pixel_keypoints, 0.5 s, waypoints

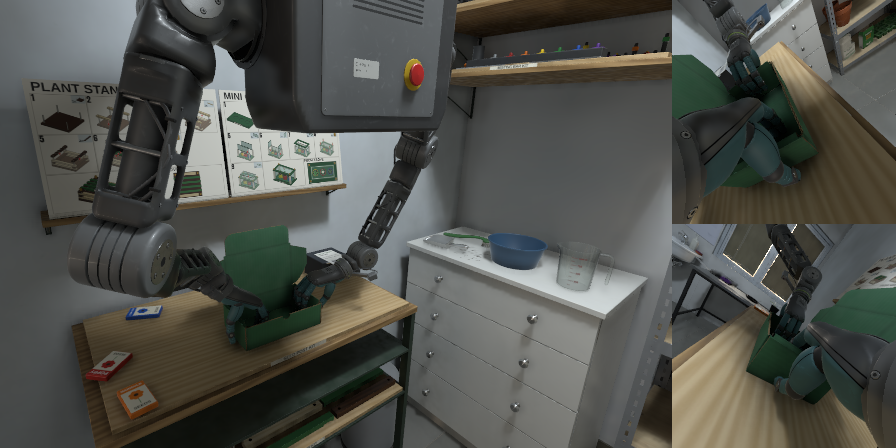R -75 237 1050, -43 90 2, -74 -34 -58, 19, tips 15 32 122, 21 65 125, 4 67 124, -12 69 121. L -222 274 935, -5 96 26, -76 13 -64, 63, tips 15 -8 124, 21 -85 125, 4 -88 126, -12 -86 122. Base. Camera 1446, 2 -96 -29

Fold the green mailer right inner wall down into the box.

R491570500476628494470626505t501513497i500489497m500492498r500496499 L409602500396675501420662491t501500500i500500500m500509501r500500500 B500500500
